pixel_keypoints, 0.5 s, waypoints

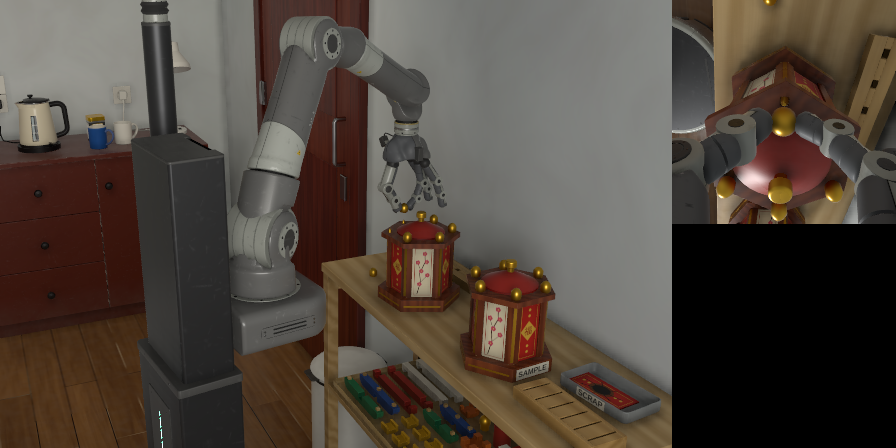R 169 -54 1979, 0 94 33, 87 -16 46, 16, tips 0 -21 176, 30 95 176, 0 18 178, -30 95 176. Base. Camera 826, 0 -94 -33

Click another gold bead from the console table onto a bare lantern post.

R568403503563474504569473501t500518493i500503499m500473488r500504498 B500500500
